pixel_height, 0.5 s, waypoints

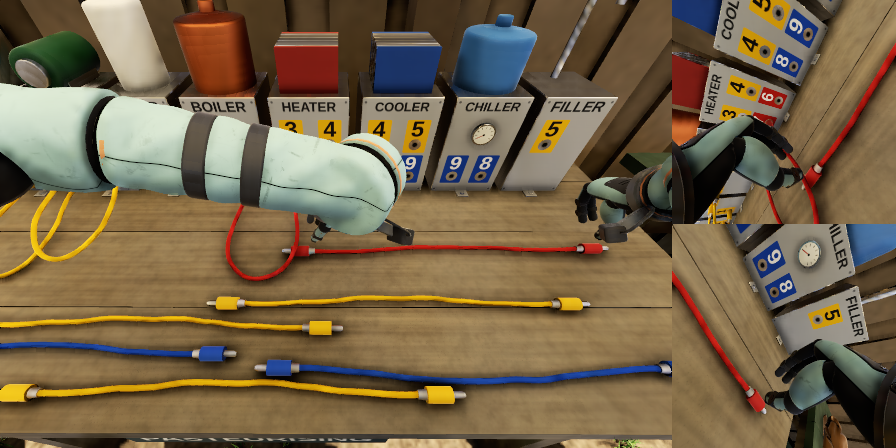R 407 324 317, 34 94 5, 0 -5 100, 22, tips 13 22 105, 18 57 106, 3 57 105. L -31 324 312, -34 94 4, 1 5 -100, 22, tips 12 -22 104, 18 -56 105, 3 -57 106. Base. Head 0 27. Camera 392, 0 71 70, 100 0 0

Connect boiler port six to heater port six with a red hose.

R577247012501499499499t500500500i500501500m500500500 L310249011500502500501t500500500m500500500 B500500500 E500500
